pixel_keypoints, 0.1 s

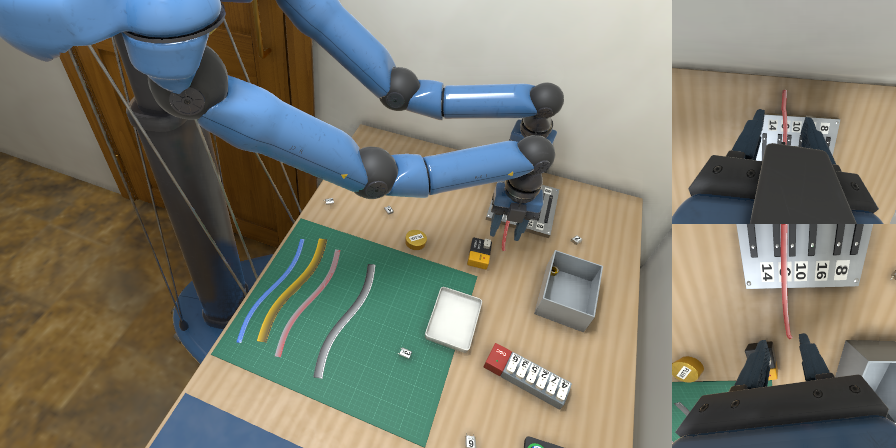R 384 16 1131, 1 67 75, 97 18 -17, 42. L 479 -156 1274, 11 50 86, 87 37 -33, 54. Base. Camera 907, 0 -67 -74

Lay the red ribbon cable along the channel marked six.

R677445483644502481682502489 L691354483696418476666396486 B500500500
